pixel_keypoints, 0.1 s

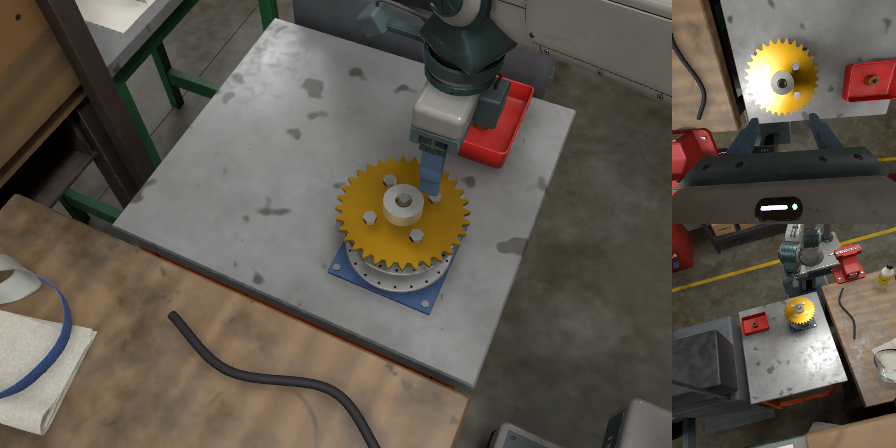R 115 -73 638, 4 53 85, 44 -77 46, 72. Camera 702, -4 -52 -85

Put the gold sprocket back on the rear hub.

done
